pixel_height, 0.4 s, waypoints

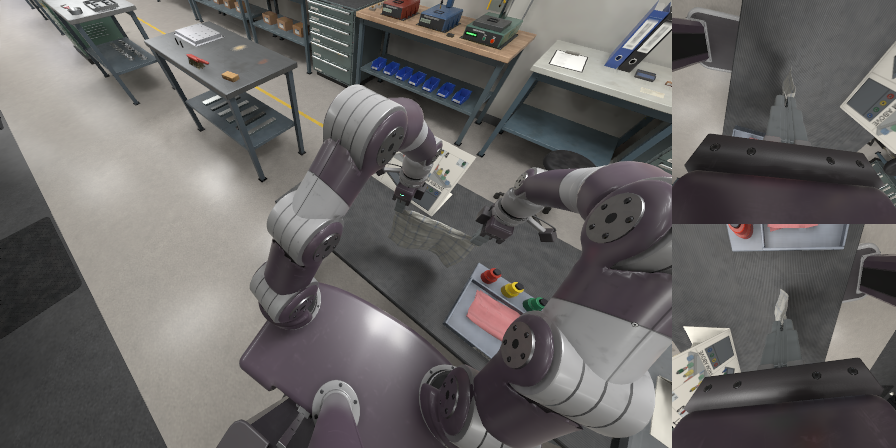R 401 561 300, 0 100 1, -53 1 -85, 2. L 200 565 418, 0 100 0, 52 0 86, 2. Base. Camera 845, 0 85 53, 100 0 0

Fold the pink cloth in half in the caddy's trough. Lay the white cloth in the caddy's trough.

R477238284499500499501 L398206279500500500501 B503467490
